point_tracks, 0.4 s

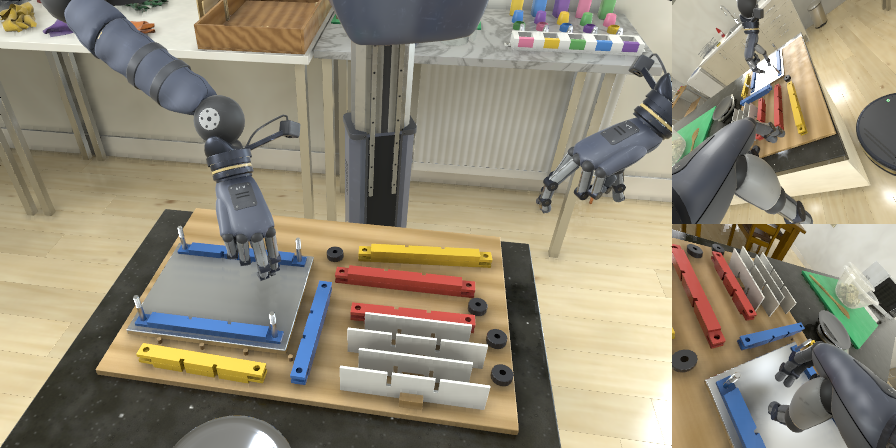R -114 58 846, 1 78 62, 38 57 -73, 27, tips 15 26 125, 24 68 125, 7 67 125, -10 40 66, -22 39 59. L 373 -39 825, 1 78 62, 99 -8 9, 96, tips 15 12 123, 24 -105 124, 6 -106 125, -10 -40 67, -21 -39 60. Base. Camera 635, -2 -78 -62
0: (253.1, 197.3, 0.771)
1: (257.4, 250.9, 0.863)
2: (265.8, 269.6, 0.829)
3: (0.015, 0.026, 0.125)
4: (0.024, 0.068, 0.125)
5: (0.007, 0.067, 0.125)
6: (-0.010, 0.040, 0.066)
7: (-0.022, 0.039, 0.059)
10: (604.5, 126.3, 0.751)
11: (617.3, 194.1, 0.830)
12: (544.4, 200.3, 0.820)
13: (0.015, 0.012, 0.123)
14: (0.024, -0.105, 0.124)
15: (0.006, -0.106, 0.125)
16: (-0.010, -0.040, 0.067)
17: (-0.021, -0.039, 0.060)
base: (0.000, 0.000, 0.000)

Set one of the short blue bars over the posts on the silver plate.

0: (278.3, 215.9, 0.727)
1: (273.1, 274.0, 0.812)
2: (296.6, 287.9, 0.789)
4: (0.023, 0.067, 0.125)
5: (0.006, 0.067, 0.125)
7: (-0.021, 0.039, 0.059)
10: (604.7, 126.5, 0.751)
11: (617.5, 194.2, 0.830)
12: (544.6, 200.4, 0.820)
14: (0.024, -0.106, 0.124)
15: (0.005, -0.106, 0.125)
